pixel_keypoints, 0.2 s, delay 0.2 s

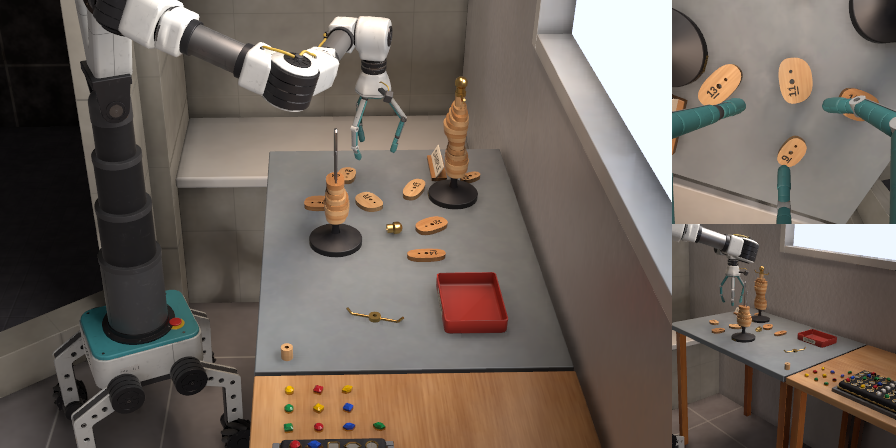R 86 -188 2404, -1 84 54, -99 -6 9, 91, tips 0 -52 199, 45 26 200, -45 26 200. Base. Camera 1285, 0 -84 -54

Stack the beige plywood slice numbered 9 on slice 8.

R521333542541399540501393542t500500500i500500500m500500500 B500500500
